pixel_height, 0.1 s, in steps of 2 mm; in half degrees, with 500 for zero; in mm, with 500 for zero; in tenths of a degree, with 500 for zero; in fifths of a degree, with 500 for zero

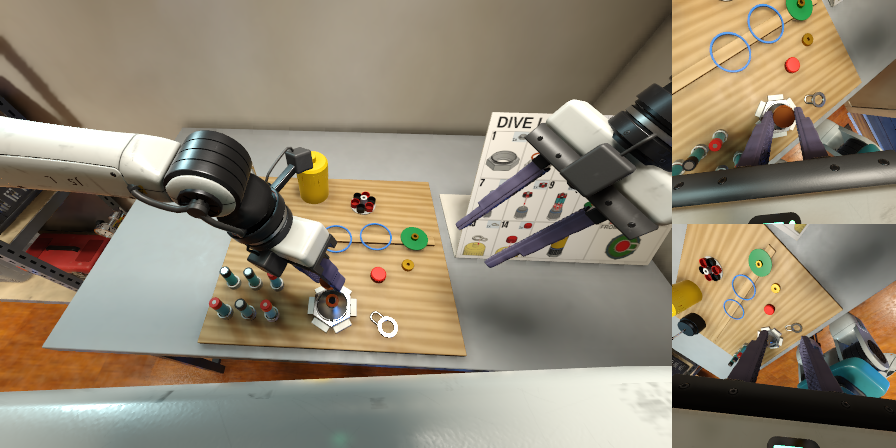R 198 298 184, -40 92 -1, 49 20 -85, 49. L -15 406 175, 38 92 1, 82 -33 -47, 32. Base. Head -2 55. Camera 1324, 0 82 57, 100 0 0

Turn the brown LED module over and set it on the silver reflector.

R499243512500500482500 L328284452499500517489 B500500500 E501500
